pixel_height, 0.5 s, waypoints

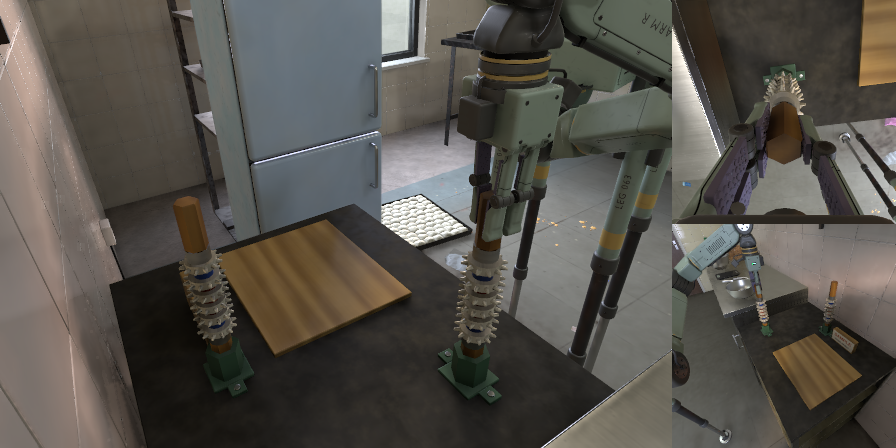R 162 256 436, 0 100 0, -39 0 92, 26. Base. Camera 525, -3 51 86, 100 5 0

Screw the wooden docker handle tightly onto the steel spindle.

R490214268500500500512 B500500500
